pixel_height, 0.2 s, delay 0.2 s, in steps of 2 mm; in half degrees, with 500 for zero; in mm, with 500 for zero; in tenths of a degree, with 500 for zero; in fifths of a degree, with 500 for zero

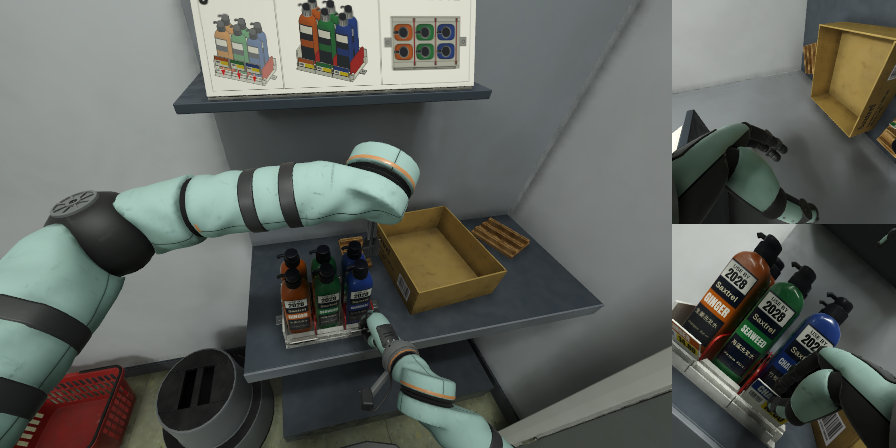R 70 550 271, -23 88 42, -17 -46 87, 0, tips 13 33 104, 18 43 105, 4 43 105. L 70 267 395, -36 61 71, -88 2 -47, 63, tips 13 -2 105, 17 -78 105, 3 -77 105. Base. Head -11 38. Camera 1438, 1 67 75, 100 -1 0

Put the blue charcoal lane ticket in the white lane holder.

R363327440504503498501t501509497i499494498m500496498 L371189585500500500501t500500500i500500500m500499500 B500500500
